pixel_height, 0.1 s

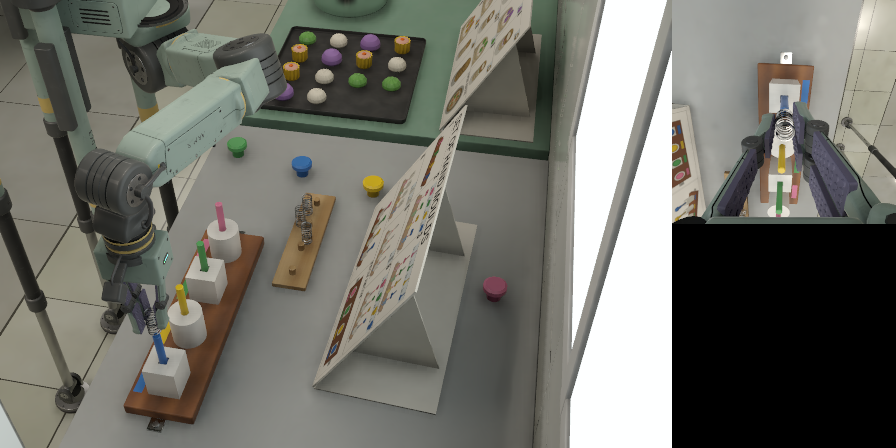R -280 900 763, 0 100 0, -99 0 17, 18. Base. Camera 1081, -2 69 72, 100 2 0

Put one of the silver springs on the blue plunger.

R152320168500500500496 B500500500
